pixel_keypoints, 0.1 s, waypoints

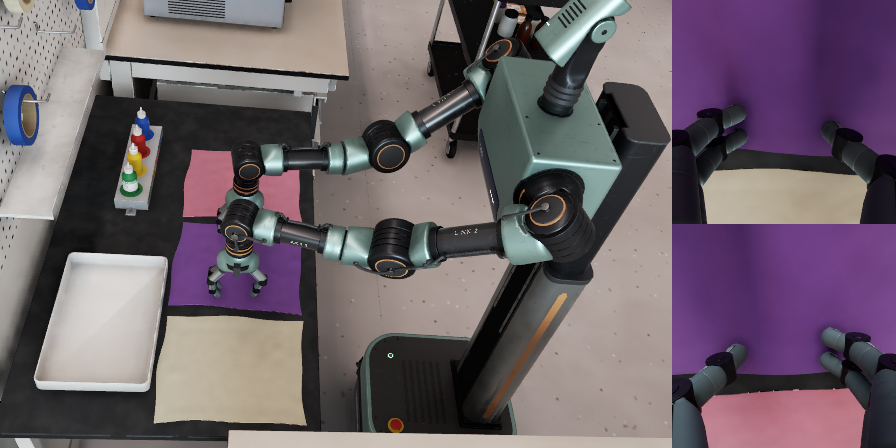R -230 16 1675, -15 67 73, -99 -10 -11, 63, tips 0 -41 145, 12 39 147, -12 40 147. L -228 151 1552, -15 67 73, 99 10 11, 64, tips 0 41 145, 12 -40 147, -12 -40 147. Base. Camera 1288, 14 -67 -73

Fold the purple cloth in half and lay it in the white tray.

R409461502423514502390509502t500500500i500500500m500500500 L402550503419602503380596502t500500500i500500500m500500500 B500500500
